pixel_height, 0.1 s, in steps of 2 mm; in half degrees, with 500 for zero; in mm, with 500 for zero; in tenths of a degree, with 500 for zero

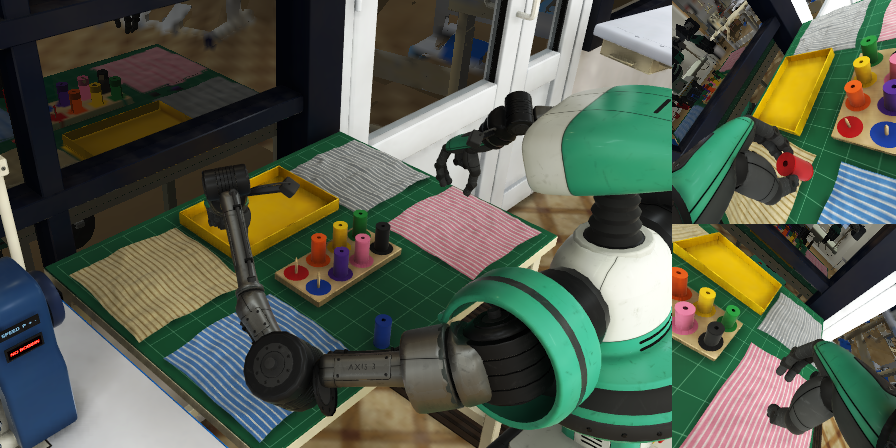R 276 814 1334, 1 100 0, -69 1 72, 38, tips 15 20 124, 24 73 125, 7 73 125, -10 41 66, -22 39 60. L -145 831 1131, 1 100 0, 13 0 -99, 21, tips 15 -28 125, 24 -65 125, 7 -62 126, -10 -43 56, -22 -42 51. Base. Camera 1764, 2 57 82, 100 -4 0

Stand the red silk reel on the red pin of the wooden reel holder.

R456184475500500500501t500500500i500500500m500501500r500500500l501500500 L253235470500504500485t501487497i499506498m499506498r500500500l500500500 B500500500
